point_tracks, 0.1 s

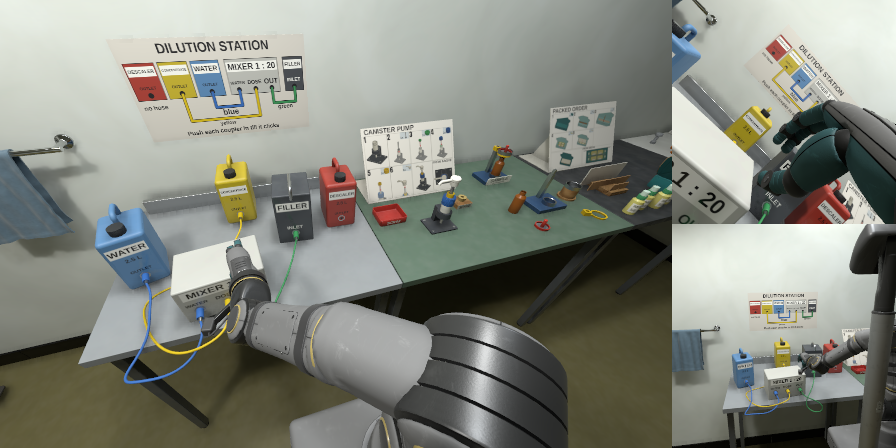R -212 87 582, -24 19 95, -30 -95 11, 31, tips 13 17 105, 20 61 106, 5 61 106. Base. Camera 657, 0 -76 -65
0: (232.6, 259.1, 0.468)
1: (242.6, 273.3, 0.579)
2: (236.6, 251.0, 0.585)
3: (0.013, 0.017, 0.105)
4: (0.020, 0.061, 0.106)
5: (0.005, 0.061, 0.106)
base: (0.000, 0.000, 0.000)

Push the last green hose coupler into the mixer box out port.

0: (232.7, 259.5, 0.466)
1: (242.6, 273.1, 0.578)
2: (236.8, 250.6, 0.583)
4: (0.019, 0.061, 0.106)
5: (0.005, 0.061, 0.105)
